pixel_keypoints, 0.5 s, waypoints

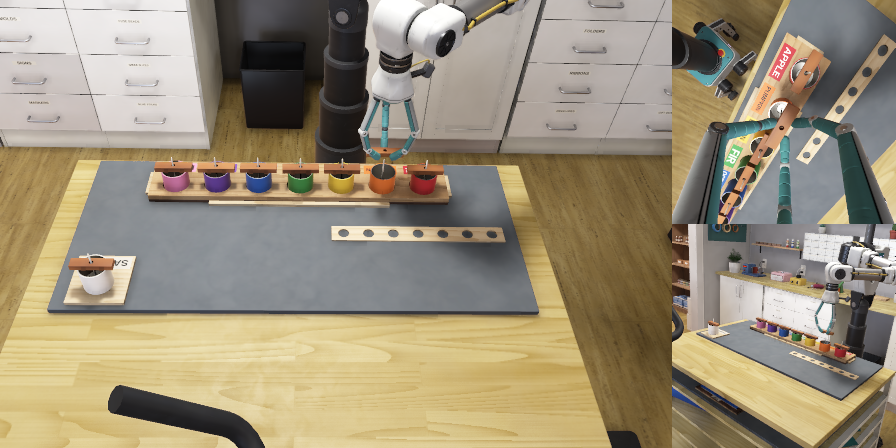R 100 -148 1290, -4 69 72, 1 72 -69, 24, tips 0 -19 199, 15 10 199, -15 10 199. Base. Camera 1818, 3 -69 -72

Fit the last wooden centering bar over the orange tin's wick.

R554323505548388501549401509t500506498i495495498m504496498 B500500500
